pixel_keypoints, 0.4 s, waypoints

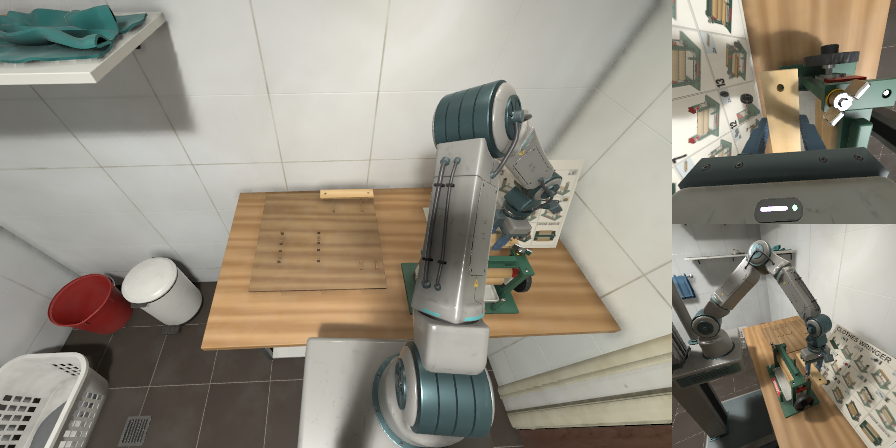R 461 45 787, 0 64 77, 1 77 -64, 43. Base. Camera 1566, 0 -62 -78

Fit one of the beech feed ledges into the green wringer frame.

R664488512642517507648538515 B500500500
